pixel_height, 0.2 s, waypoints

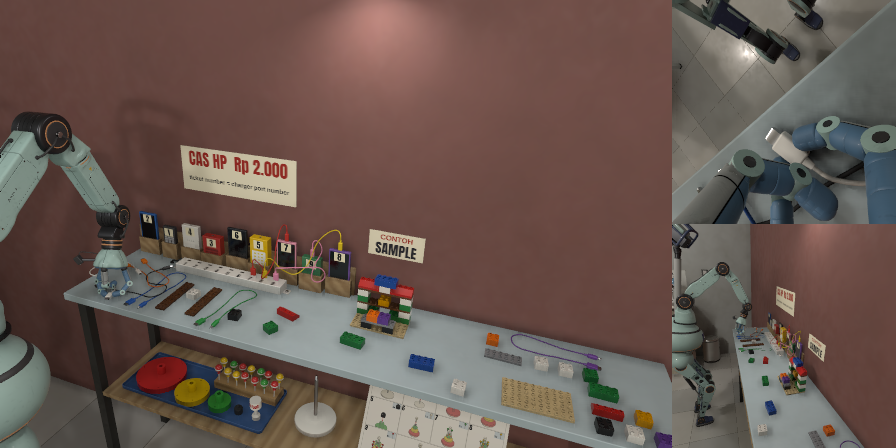R -675 823 1283, -2 92 -39, 5 40 92, 24, tips 0 28 100, 16 7 134, -14 6 131. Base. Camera 829, 1 39 92, 100 -4 0

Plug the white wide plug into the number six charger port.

R108296005500500500485t500500498i492497495m509500495 B500500500
